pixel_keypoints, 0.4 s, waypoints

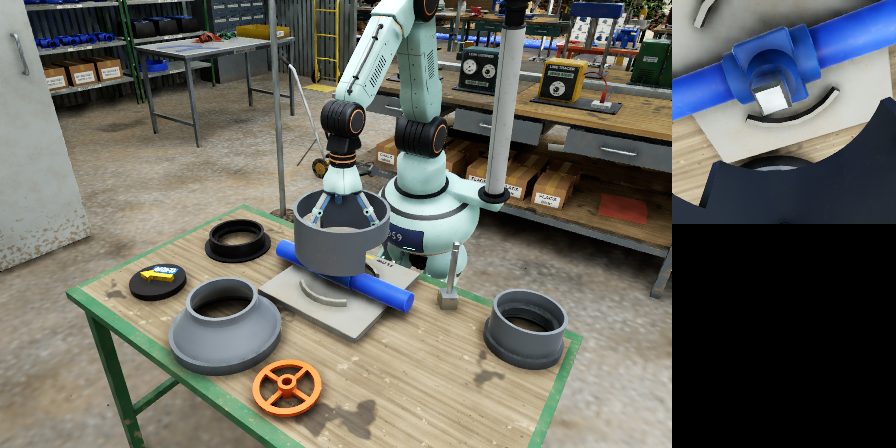R 14 -1 1099, -1 89 45, 7 45 -89, 142, tips 0 -104 129, 82 47 142, -81 48 141. Base. Camera 732, 1 -87 -49

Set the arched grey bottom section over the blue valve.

R502461535499503532505552537t500471468i520517471m480518471 B500499500
